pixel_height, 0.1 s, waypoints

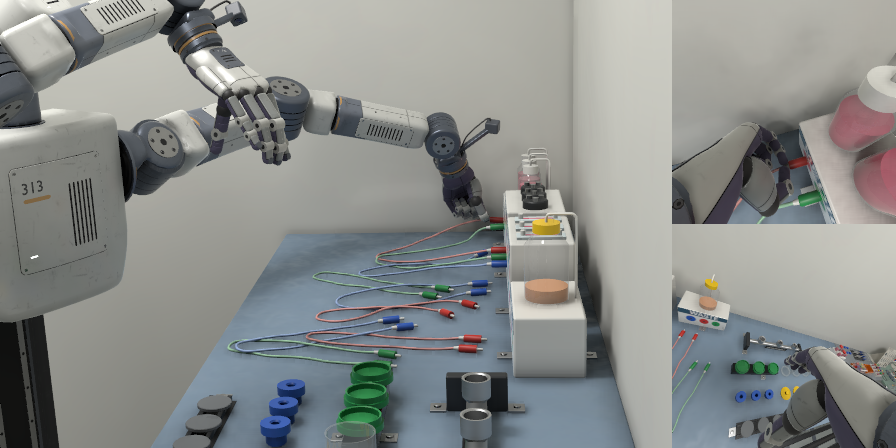R -129 267 1453, 0 100 0, 78 0 -63, 96, tips 15 -12 123, 21 106 124, 4 106 125, -13 107 122, -28 104 102. L 277 580 2193, 39 89 -25, -3 -26 -96, 0, tips 17 -37 107, 20 -53 108, 6 -45 63, -10 -43 56, -22 -42 51. Base. Camera 614, -1 25 97, 100 5 0

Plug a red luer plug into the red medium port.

R250150345500500500500 L492225030499500499500t501493497i500506496m500500500r500500500l500500500 B500500500
